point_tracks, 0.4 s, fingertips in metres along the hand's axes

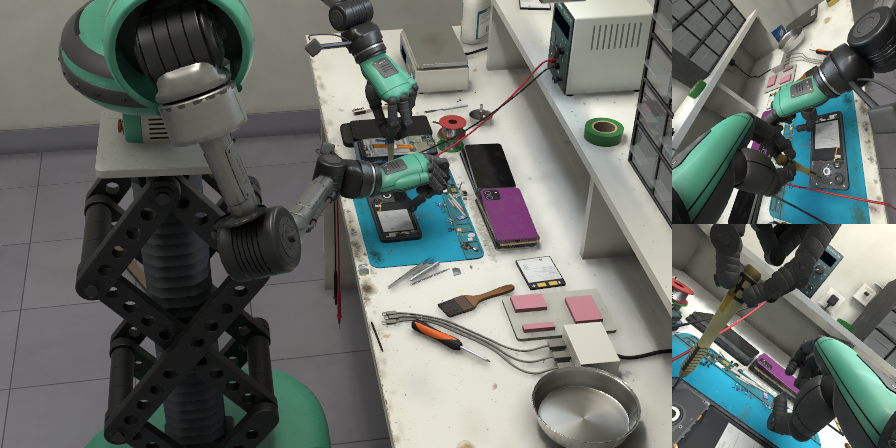R 175 -51 1917, 60 52 61, 74 -66 -16, 16, tips 17 25 106, 17 68 107, 6 44 74, -10 41 66, -21 39 60. L 95 -162 1942, 9 84 53, -60 -38 70, 4, tips 16 -38 124, 24 -58 125, 6 -58 125, -10 -43 56, -22 -42 51. Base. Camera 1888, -1 -81 -58
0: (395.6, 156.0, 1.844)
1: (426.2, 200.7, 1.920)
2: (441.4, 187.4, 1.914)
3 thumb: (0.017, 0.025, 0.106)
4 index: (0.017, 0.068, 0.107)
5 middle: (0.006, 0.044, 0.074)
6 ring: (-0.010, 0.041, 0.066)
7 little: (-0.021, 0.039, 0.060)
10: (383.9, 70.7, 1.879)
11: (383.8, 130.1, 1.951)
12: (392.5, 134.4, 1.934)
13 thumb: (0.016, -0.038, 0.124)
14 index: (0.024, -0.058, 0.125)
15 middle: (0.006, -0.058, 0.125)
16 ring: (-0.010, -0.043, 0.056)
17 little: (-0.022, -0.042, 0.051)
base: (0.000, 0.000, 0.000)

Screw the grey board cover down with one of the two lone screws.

3 thumb: (0.017, 0.025, 0.107)
4 index: (0.017, 0.068, 0.108)
10: (383.9, 69.8, 1.878)
11: (384.5, 129.6, 1.948)
12: (391.7, 133.2, 1.934)
13 thumb: (0.016, -0.048, 0.120)
14 index: (0.023, -0.052, 0.123)
15 middle: (0.006, -0.052, 0.122)
16 ring: (-0.011, -0.042, 0.057)
17 little: (-0.021, -0.041, 0.051)
